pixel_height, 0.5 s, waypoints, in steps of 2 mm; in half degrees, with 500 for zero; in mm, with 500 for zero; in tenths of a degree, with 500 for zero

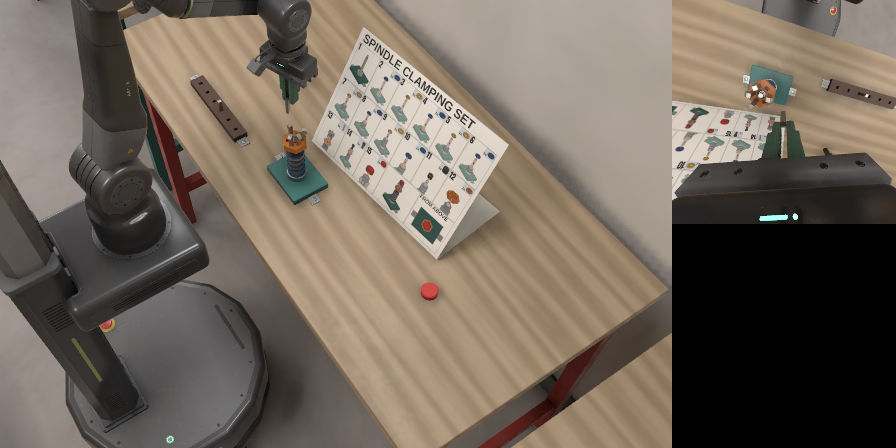R -97 1184 1100, -1 100 -1, -81 -1 59, 7. Base. Camera 2249, 0 83 55, 100 0 0

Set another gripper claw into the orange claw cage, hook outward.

R299109527500477498493 B500500500
